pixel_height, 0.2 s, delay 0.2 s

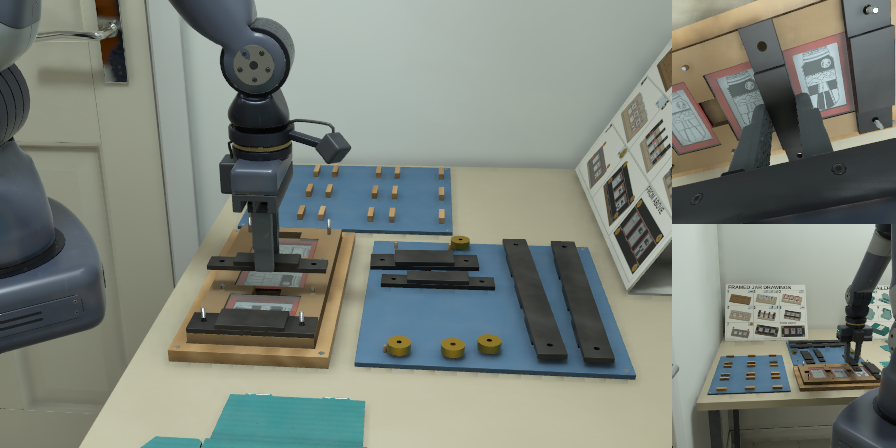R -84 414 869, -1 100 0, -11 0 -99, 23. Base. Camera 480, -1 40 92, 100 2 0

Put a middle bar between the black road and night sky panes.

R265256062500500500496 B500500500
